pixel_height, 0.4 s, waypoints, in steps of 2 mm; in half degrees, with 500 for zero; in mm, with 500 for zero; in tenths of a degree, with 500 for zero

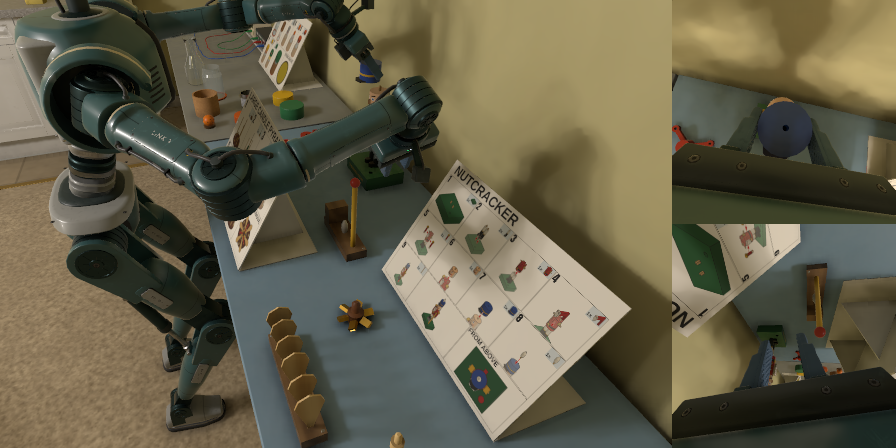R 117 438 740, -2 84 54, -90 22 -37, 33. L 96 391 1145, 55 80 22, 36 1 -93, 55. Base. Camera 1474, 0 62 79, 100 0 0

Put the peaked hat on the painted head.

R394165518500500500501 L382073535500499499487 B500500500
